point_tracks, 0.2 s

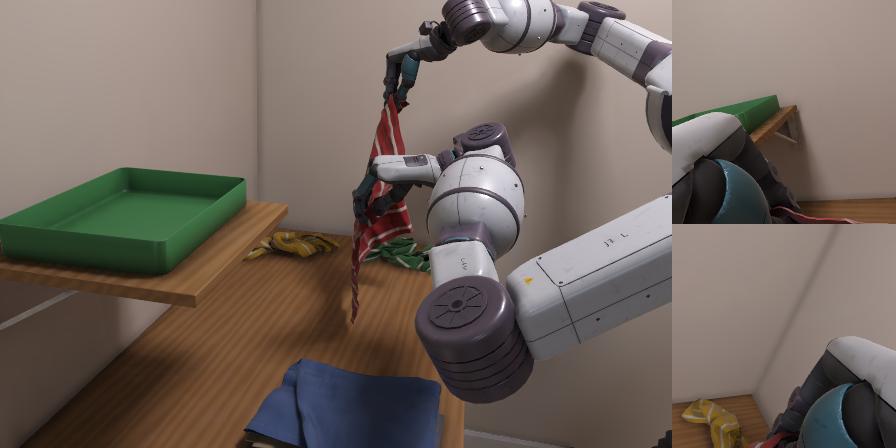R 133 -287 1362, -27 87 41, -52 -49 70, 0, tips 19 48 154, 30 62 155, 6 61 154. L 58 -25 1120, -50 70 51, 86 34 37, 0, tips 21 -48 154, 31 -63 155, 6 -61 155. Base. Camera 669, 4 -94 -33
0: (408.1, 49.1, 1.314)
1: (394.2, 101.6, 1.355)
2: (389.2, 98.7, 1.369)
3: (0.019, 0.048, 0.154)
4: (0.030, 0.062, 0.155)
5: (0.006, 0.061, 0.154)
10: (399.8, 163.2, 1.058)
11: (369.5, 212.0, 1.124)
12: (360.8, 208.3, 1.116)
13: (0.021, -0.048, 0.154)
14: (0.031, -0.063, 0.155)
15: (0.006, -0.061, 0.155)
base: (0.000, 0.000, 0.000)

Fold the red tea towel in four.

0: (411.3, 59.0, 1.327)
1: (396.5, 110.4, 1.369)
2: (390.7, 107.3, 1.381)
3: (0.023, 0.066, 0.148)
4: (0.029, 0.051, 0.151)
5: (0.007, 0.057, 0.152)
10: (399.9, 157.3, 1.051)
11: (371.7, 209.3, 1.112)
12: (362.6, 205.4, 1.107)
13: (0.023, -0.065, 0.148)
14: (0.029, -0.051, 0.150)
15: (0.007, -0.056, 0.152)
